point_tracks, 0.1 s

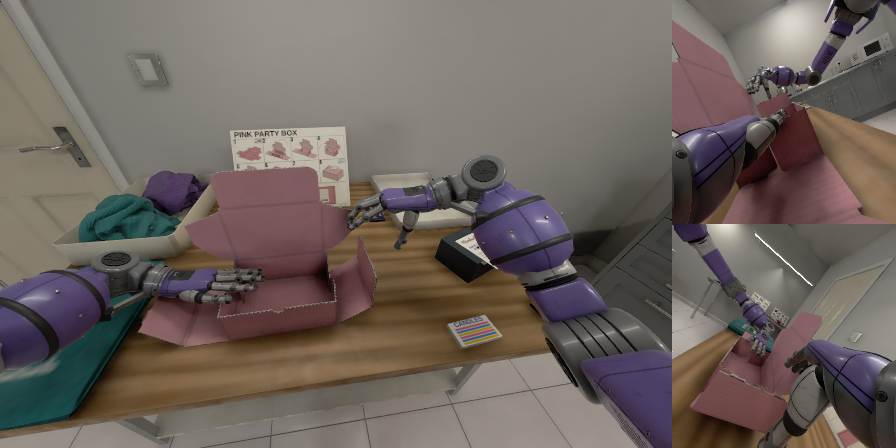R 87 23 486, -44 71 55, -90 -39 -22, 96, tips 16 -12 123, 21 106 124, 4 106 125, -12 106 122. L -243 194 500, 51 75 42, -84 53 10, 29, tips 56 -103 74, 26 -140 101, 5 -153 102, -18 -147 95. Base. Camera 463, 0 -81 -59
0: (409.4, 190.1, 0.421)
1: (397.2, 243.6, 0.499)
2: (351.4, 223.4, 0.474)
3: (0.016, -0.012, 0.123)
4: (0.021, 0.106, 0.124)
5: (0.004, 0.106, 0.125)
6: (-0.012, 0.106, 0.122)
10: (183.3, 274.8, 0.449)
11: (217.7, 315.0, 0.503)
12: (235.0, 304.4, 0.498)
13: (0.056, -0.103, 0.074)
14: (0.026, -0.140, 0.101)
15: (0.005, -0.153, 0.102)
16: (-0.018, -0.147, 0.095)
base: (0.000, 0.000, 0.000)

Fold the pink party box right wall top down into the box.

0: (408.6, 191.8, 0.424)
1: (396.2, 244.7, 0.503)
2: (350.9, 224.6, 0.476)
3: (0.016, -0.011, 0.123)
6: (-0.012, 0.107, 0.121)
10: (187.3, 279.6, 0.459)
11: (218.3, 320.6, 0.508)
12: (236.4, 310.0, 0.505)
13: (0.052, -0.103, 0.076)
14: (0.026, -0.143, 0.097)
15: (0.004, -0.153, 0.102)
16: (-0.021, -0.137, 0.106)
